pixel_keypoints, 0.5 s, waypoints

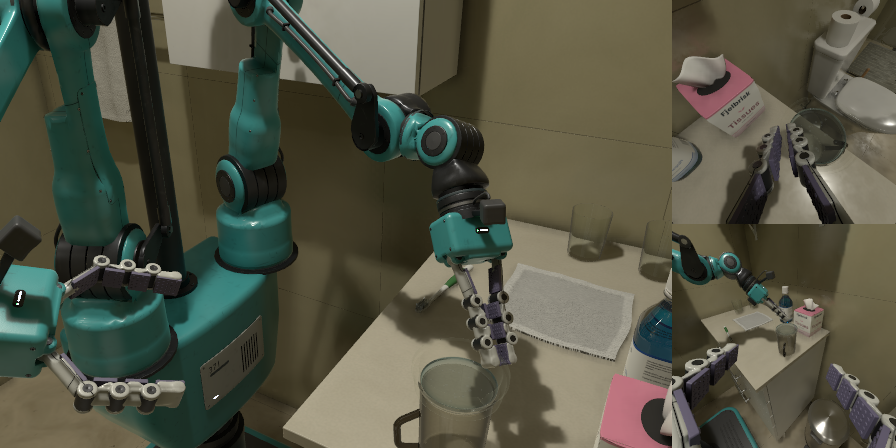R -143 102 552, 90 17 40, 21 64 -73, 116. L 185 145 688, 16 95 -25, -93 6 -35, 9. Camera 591, -1 -89 -45

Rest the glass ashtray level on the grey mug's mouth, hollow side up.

R203644500344585500347757500 L635536501636691493680681509
